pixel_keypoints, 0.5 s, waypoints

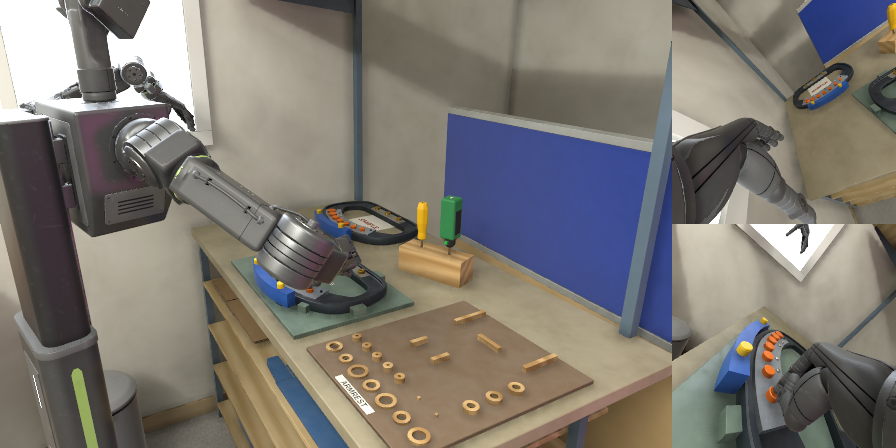R -61 146 1248, -17 79 59, -30 -61 73, 0, tips 18 37 68, 14 41 105, 5 37 62, -9 34 56, -19 33 51. L -472 -279 1548, 3 94 33, -75 24 -62, 81, tips 13 10 103, 18 -89 104, 3 -90 105, -11 -90 102, -24 -88 86. Base. Camera 609, -2 -94 -33

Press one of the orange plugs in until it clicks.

R480539503475600502473592502t501500501i500500500m500500500r500500501l500500500 L336297500325362500357355500 B500500500
